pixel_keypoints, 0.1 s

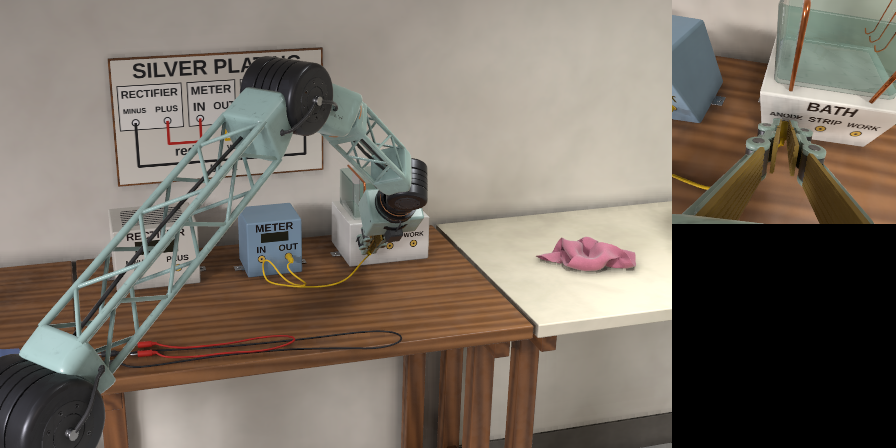R 79 49 2359, -20 38 90, 96 -10 25, 10. Base. Camera 948, 0 -93 -35

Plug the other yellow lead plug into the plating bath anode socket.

R544499500522530499541527500 B500500500
